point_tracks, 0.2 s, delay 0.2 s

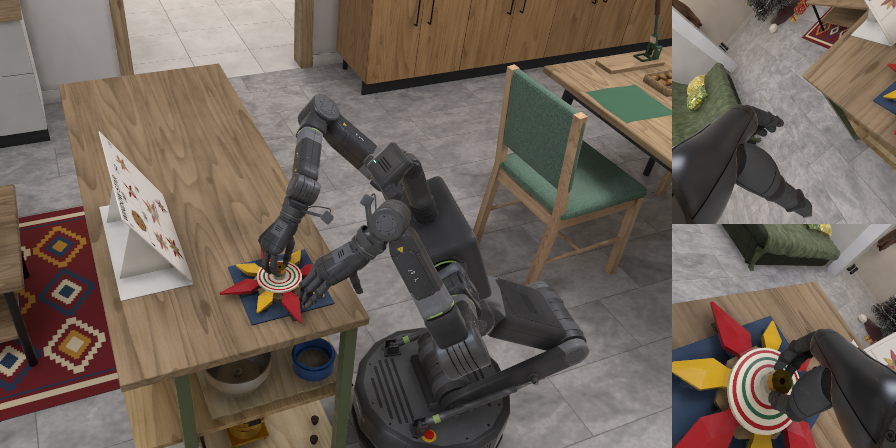R -151 116 1826, -5 77 63, -64 46 -61, 24, tips 15 26 124, 24 65 125, 6 64 125, -10 44 55, -22 42 51. L -9 144 1436, -5 77 63, 98 -10 20, 96, tips 15 12 123, 21 -106 124, 4 -106 125, -13 -107 122, -28 -104 102. Base. Camera 2103, 5 -77 -63
0: (278.5, 232.0, 1.751)
1: (284.1, 262.4, 1.840)
2: (272.6, 270.6, 1.813)
3: (0.015, 0.026, 0.124)
4: (0.024, 0.065, 0.125)
5: (0.006, 0.064, 0.125)
6: (-0.010, 0.044, 0.055)
7: (-0.022, 0.042, 0.051)
10: (333.3, 248.8, 1.360)
11: (357.5, 288.2, 1.448)
12: (303.4, 294.9, 1.425)
13: (0.015, 0.012, 0.123)
14: (0.021, -0.106, 0.124)
15: (0.004, -0.106, 0.125)
16: (-0.013, -0.107, 0.122)
17: (-0.028, -0.104, 0.102)
base: (0.000, 0.000, 0.000)

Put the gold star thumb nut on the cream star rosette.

0: (278.4, 232.4, 1.751)
1: (283.8, 267.0, 1.828)
2: (273.0, 266.6, 1.827)
3: (0.016, 0.040, 0.121)
4: (0.023, 0.059, 0.123)
5: (0.006, 0.058, 0.123)
6: (-0.010, 0.043, 0.056)
10: (333.3, 248.5, 1.360)
11: (357.5, 288.0, 1.447)
12: (303.4, 294.6, 1.424)
